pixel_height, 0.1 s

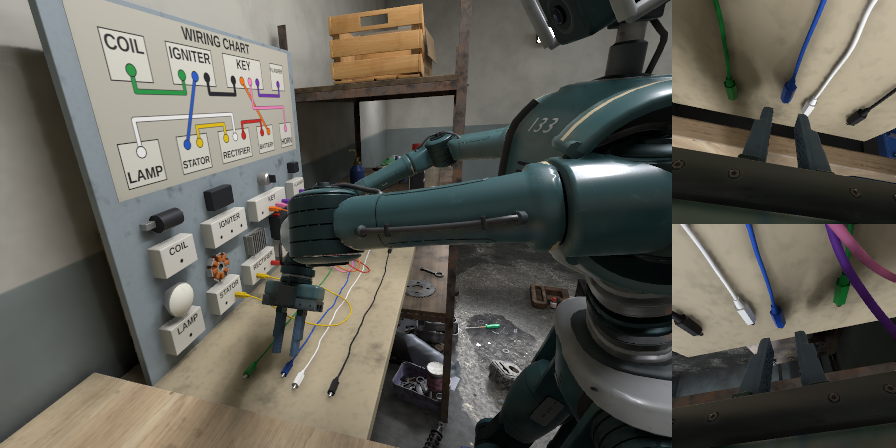R 61 421 1097, 18 82 54, -95 1 30, 25. L -122 421 526, -18 82 -54, 95 1 -31, 25. Base. Camera 471, -2 32 95, 100 6 0

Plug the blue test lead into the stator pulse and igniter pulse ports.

R360235046 L285349046500500500500
